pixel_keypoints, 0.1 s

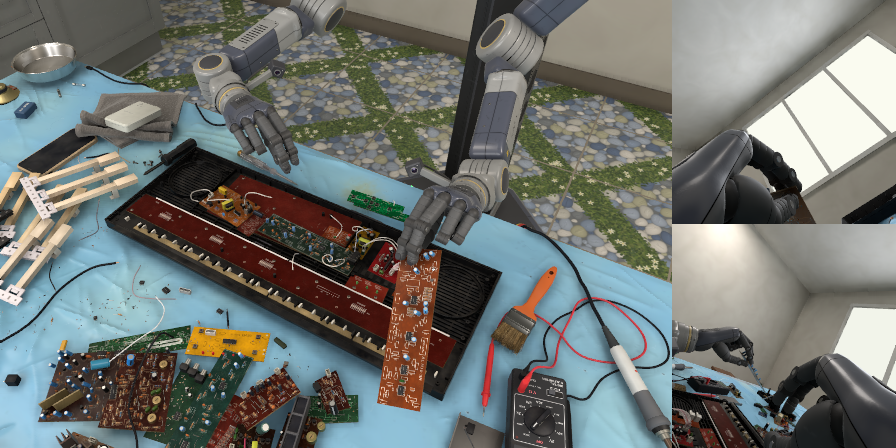R -79 -98 841, 48 88 1, 21 -10 -97, 26, tips 15 26 124, 24 68 126, 6 67 125, -10 40 66, -21 39 59. L 97 41 680, -50 81 -31, 18 45 88, 0, tips 16 -40 123, 26 -51 125, 9 -53 124, -11 -43 56, -22 -42 51. Camera 693, 0 -69 -72

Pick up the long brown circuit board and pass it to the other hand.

R417309502451411494453402499t500502500i500497499m500499500r500500500l501500500 L621416506571519512570509514t503478490i495512495m496513492r500500500l501501501
